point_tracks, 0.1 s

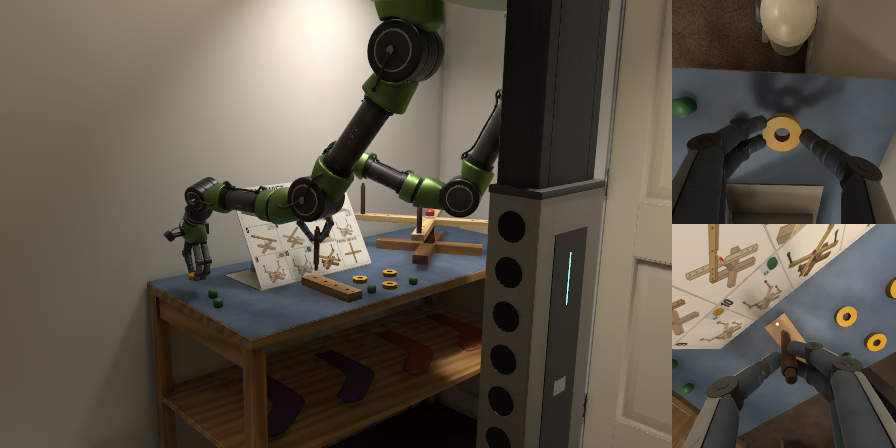R -58 34 1747, 0 98 21, 99 -3 16, 5, tips 0 -10 146, 12 13 147, -12 13 147. L -380 131 1696, 0 97 23, -62 -18 77, 34, tips 0 25 145, 12 -26 147, -12 -26 147. Base. Camera 1351, 0 -98 -21
0: (314.1, 192.6, 1.721)
1: (309.8, 235.2, 1.744)
2: (318.7, 234.8, 1.749)
3: (0.000, -0.010, 0.146)
4: (0.012, 0.013, 0.147)
5: (-0.012, 0.013, 0.147)
10: (192.7, 228.1, 1.669)
11: (190.5, 268.8, 1.717)
12: (199.4, 273.5, 1.676)
13: (0.000, 0.025, 0.145)
14: (0.012, -0.026, 0.147)
15: (-0.012, -0.026, 0.147)
base: (0.000, 0.000, 0.000)

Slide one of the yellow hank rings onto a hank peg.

0: (325.4, 177.8, 1.753)
1: (321.9, 219.7, 1.778)
2: (328.9, 219.6, 1.780)
3: (0.000, -0.002, 0.142)
4: (0.012, 0.006, 0.145)
5: (-0.012, 0.006, 0.144)
10: (211.6, 214.2, 1.648)
11: (211.3, 256.1, 1.692)
12: (216.9, 259.6, 1.660)
13: (0.000, 0.016, 0.143)
14: (0.012, -0.017, 0.145)
15: (-0.012, -0.017, 0.145)
